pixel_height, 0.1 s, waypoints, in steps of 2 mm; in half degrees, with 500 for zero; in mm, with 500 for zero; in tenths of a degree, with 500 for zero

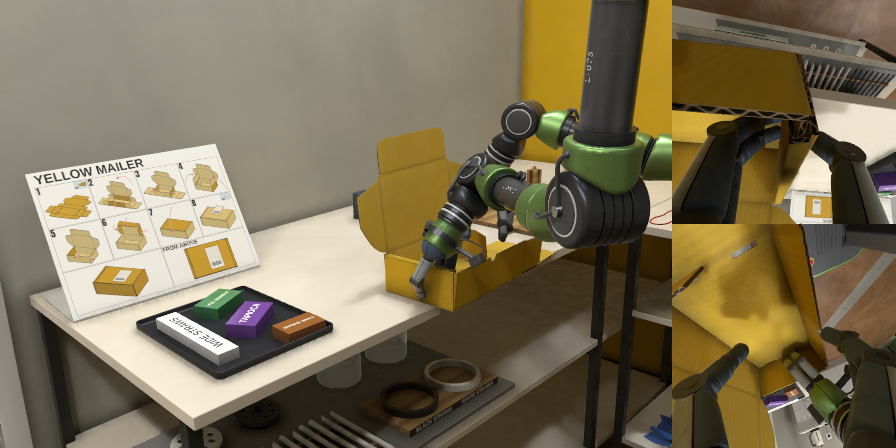R 274 403 1282, -22 90 -37, 47 -24 -85, 92, tips 0 -48 146, 12 48 147, -12 74 147. L 149 482 1181, -25 94 24, -70 0 -72, 3, tips 0 13 143, 12 -8 143, -12 -8 144. Base. Camera 1306, -1 28 96, 100 5 0

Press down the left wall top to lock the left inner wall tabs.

R471225459472519507485t500509499i500494500m500490502 L426292410500500500497t500480491i500512495m500514494 B501500500
